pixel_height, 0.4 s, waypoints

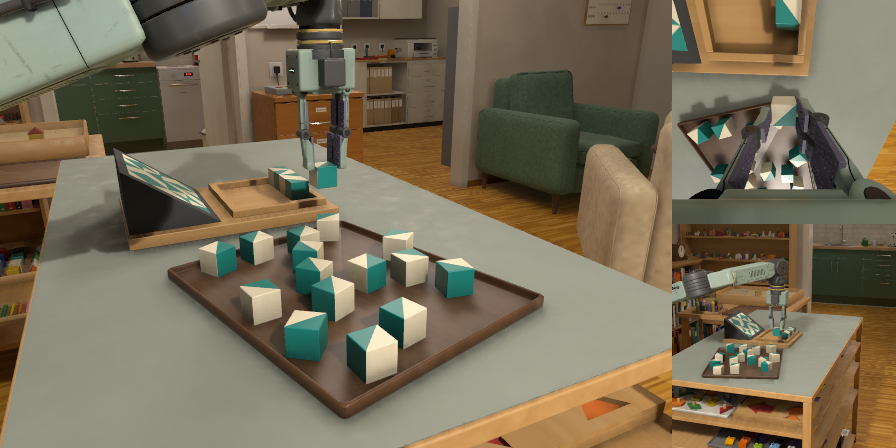R -22 157 757, 0 100 0, 90 1 43, 31. Base. Camera 272, -1 33 94, 100 2 0

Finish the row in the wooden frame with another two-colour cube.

R303149111501502500496 B500500500
